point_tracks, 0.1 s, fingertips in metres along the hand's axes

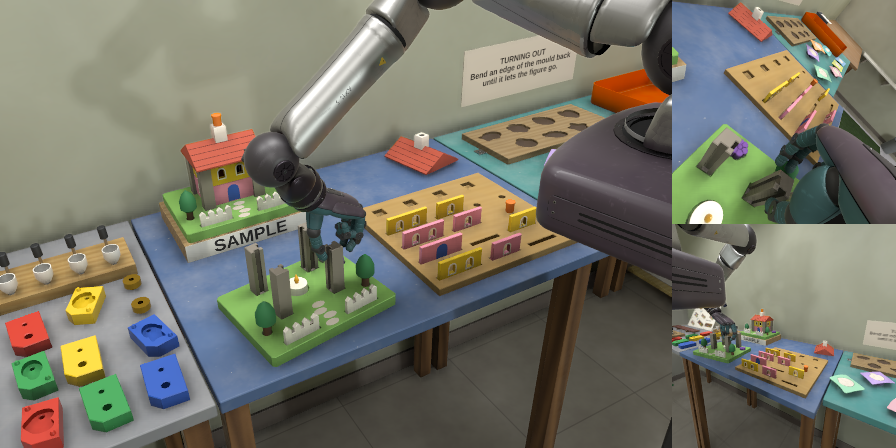R -2 40 1051, 5 85 52, 77 -37 53, 37, tips 15 20 124, 23 72 126, 6 72 125, -10 40 62, -22 40 56. Base. Camera 671, -4 -85 -52
0: (330.2, 183.3, 0.989)
1: (320.7, 253.4, 1.036)
2: (346.8, 240.3, 1.066)
3 thumb: (0.015, 0.020, 0.124)
4 index: (0.023, 0.072, 0.126)
5 middle: (0.006, 0.072, 0.125)
6 ring: (-0.010, 0.040, 0.062)
7 little: (-0.022, 0.040, 0.056)
base: (0.000, 0.000, 0.000)

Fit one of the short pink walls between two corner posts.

0: (330.2, 183.2, 0.988)
1: (320.8, 253.2, 1.036)
2: (346.6, 240.3, 1.066)
3 thumb: (0.015, 0.021, 0.124)
4 index: (0.023, 0.073, 0.126)
6 ring: (-0.010, 0.040, 0.065)
7 little: (-0.022, 0.040, 0.058)
